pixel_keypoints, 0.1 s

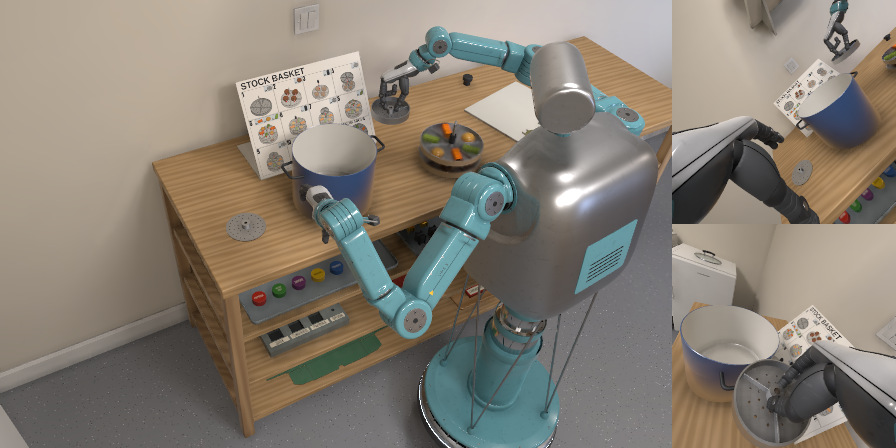R 159 -341 1829, -9 86 50, -98 -16 12, 6, tips 16 32 124, 15 61 125, 7 45 62. L -46 -16 1486, -17 44 88, 36 86 -36, 96, tips 15 12 123, 21 -106 124, 4 -106 125. Base. Camera 2128, 3 -71 -70

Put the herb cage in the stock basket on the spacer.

R559262500556324500550322499t503528489i506472487m500500500 L487451500 B484450489
